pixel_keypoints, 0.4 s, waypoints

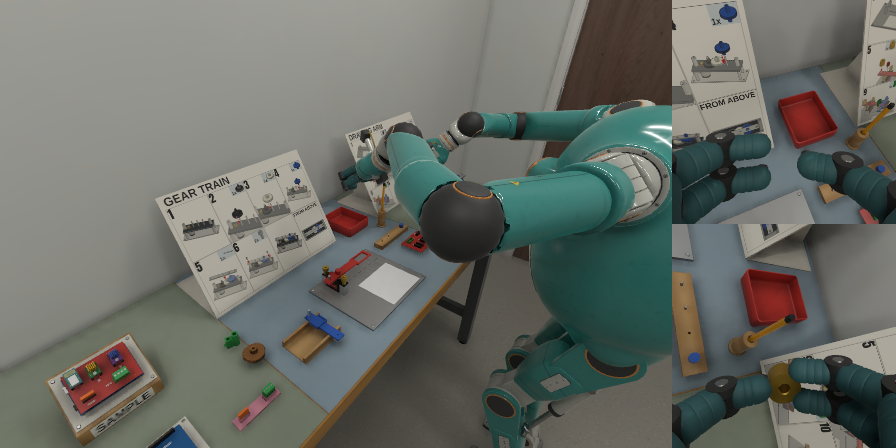R 213 -151 1068, -71 55 44, -48 -84 26, 12, tips 0 -17 130, 12 11 131, -12 13 131. L 53 -108 872, -33 21 92, 89 -24 38, 16, tips 0 17 130, 12 -16 131, -12 -16 130. Base. Camera 589, -2 -86 -51

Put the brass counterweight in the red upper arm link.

R599390500568430501565422499t500506497i500494496m500493496 L540409500527433501512439498t500500500i500500500m500501500 B499509500
